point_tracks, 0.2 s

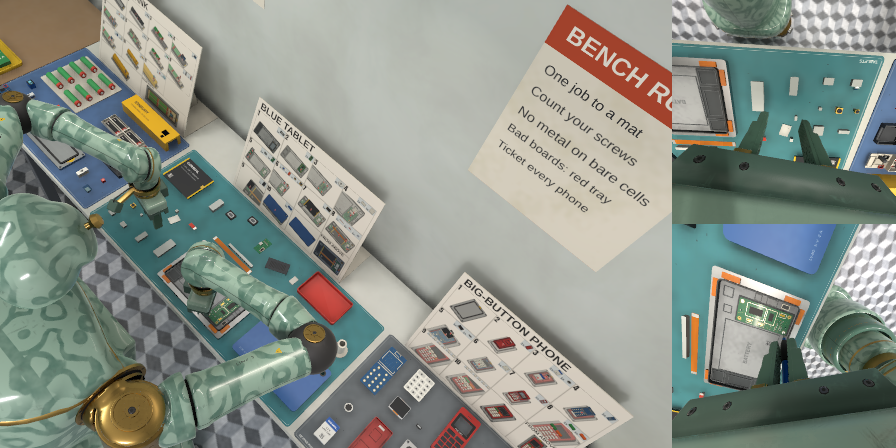R -300 190 1274, -16 52 84, -19 82 -54, 11. L -457 -19 1360, -15 53 84, -59 -73 35, 43. Base. Camera 1282, 15 -53 -84
0: (204.3, 282.1, 1.173)
1: (208.6, 298.2, 1.282)
2: (204.4, 310.2, 1.265)
10: (145.2, 187.5, 1.259)
11: (146.0, 206.4, 1.371)
12: (157.8, 224.8, 1.349)
base: (0.000, 0.000, 0.000)

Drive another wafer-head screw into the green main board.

0: (204.7, 282.2, 1.177)
1: (210.3, 301.7, 1.282)
2: (203.8, 307.4, 1.272)
10: (145.6, 187.5, 1.260)
11: (146.3, 206.5, 1.371)
12: (158.1, 224.8, 1.349)
